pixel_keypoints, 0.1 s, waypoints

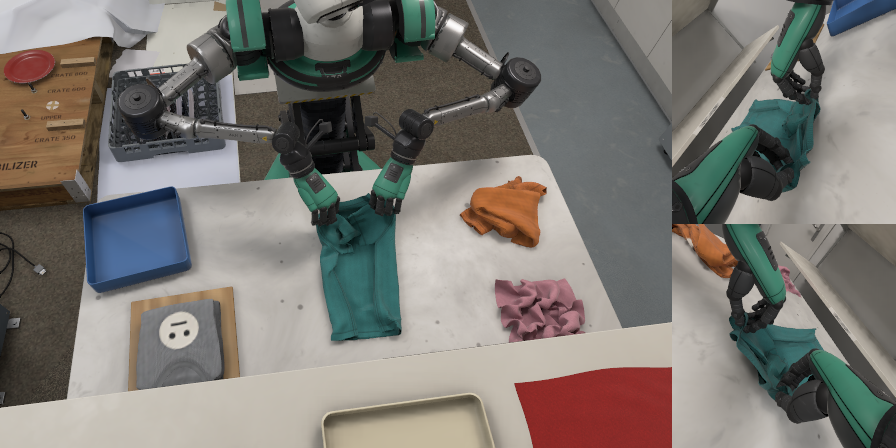R -27 -26 1233, -2 54 84, 70 61 -38, 1, tips 15 43 122, 18 58 126, 3 59 125, -13 52 122, -27 53 109. L 111 -49 1254, -2 52 85, 49 -74 47, 0, tips 17 -42 122, 23 -57 125, 4 -57 125, -13 -53 122, -28 -54 109. Base. Camera 1093, 2 -53 -85

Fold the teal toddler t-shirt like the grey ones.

R488436480486479481490484483t504525487i501481492m501491495r500500500l500500500 L550424481546466481544471483t502476488i498517493m500508497r500501500l500500500 B500500500
